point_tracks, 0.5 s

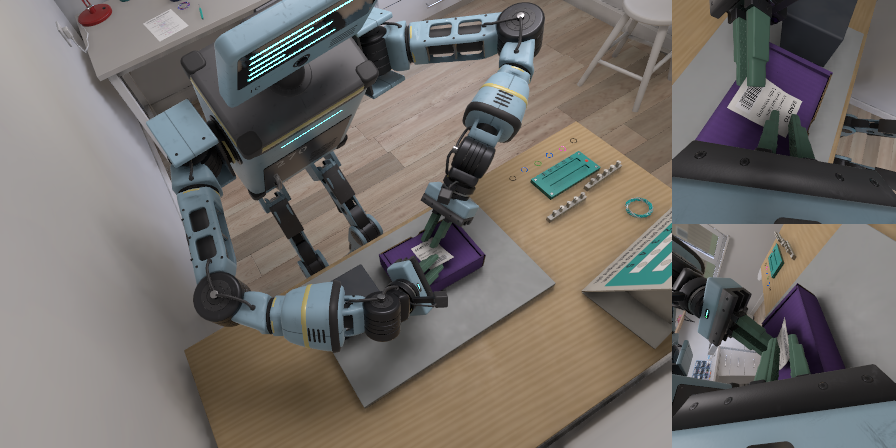R 215 87 961, 62 -41 67, 44 89 12, 14. L 216 36 1010, -33 84 44, -66 -54 53, 15. Base. Camera 975, -17 -54 -82
0: (405.2, 291.1, 0.881)
1: (430.3, 256.2, 0.959)
2: (436.9, 269.9, 0.963)
10: (453.1, 193.2, 0.957)
11: (423.8, 234.3, 1.019)
12: (435.6, 242.8, 1.001)
base: (0.000, 0.000, 0.000)

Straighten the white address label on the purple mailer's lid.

0: (407.4, 291.9, 0.858)
1: (432.9, 256.1, 0.936)
2: (439.6, 270.2, 0.940)
10: (453.0, 194.2, 0.962)
11: (423.9, 235.2, 1.024)
12: (435.6, 243.6, 1.006)
